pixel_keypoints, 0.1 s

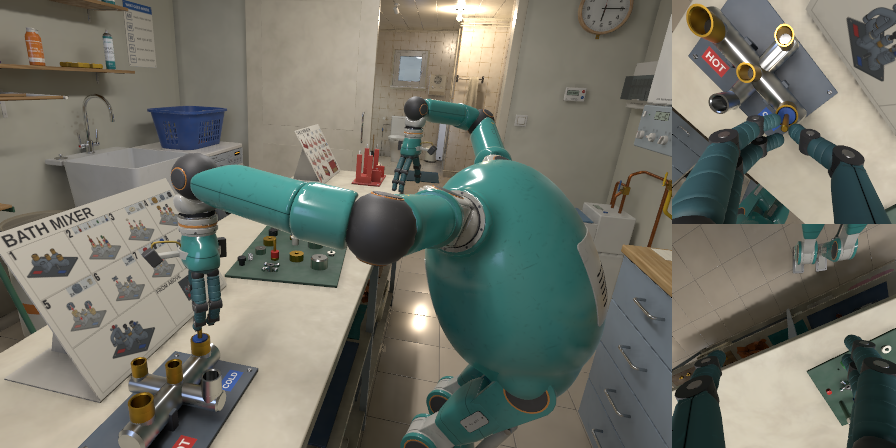R 236 -134 1347, -4 94 34, -58 25 -78, 126, tips 0 -75 146, 12 74 147, -12 74 147. L -222 155 687, -4 97 24, -53 -22 82, 6, tips 0 14 145, 12 -11 147, -12 -7 145. Base. Camera 501, 5 -94 -33

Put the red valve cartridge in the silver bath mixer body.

R574382500 L365524496364621504371635488t500505500i500493499m500490501 B500500500
